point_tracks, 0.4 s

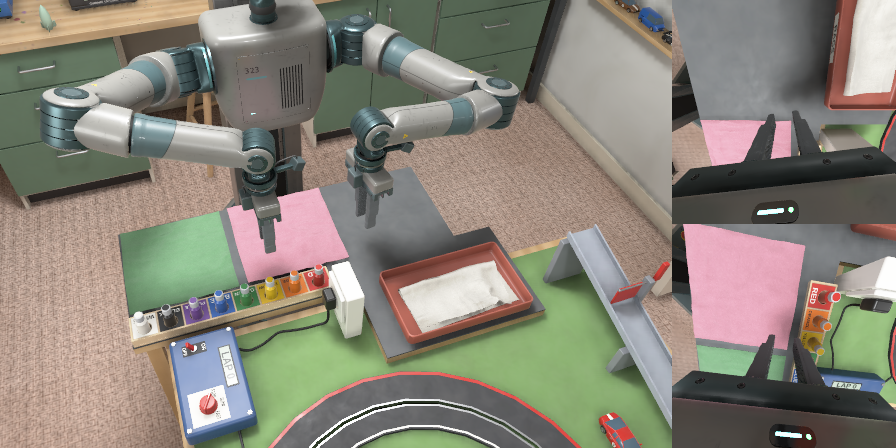R -153 37 1325, 0 69 73, 33 69 -65, 34. L 69 -17 1380, -1 68 74, 47 66 -59, 32. Camera 1130, 1 -66 -75
0: (262.0, 201.4, 1.237)
1: (263.6, 231.0, 1.342)
2: (269.8, 248.2, 1.307)
10: (367.3, 178.2, 1.291)
11: (370.2, 223.1, 1.364)
12: (359.0, 208.6, 1.395)

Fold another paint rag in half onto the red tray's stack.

0: (238.2, 220.6, 1.257)
1: (241.4, 247.1, 1.364)
2: (246.9, 264.8, 1.329)
10: (344.2, 196.2, 1.313)
11: (346.5, 239.4, 1.386)
12: (338.8, 223.6, 1.419)
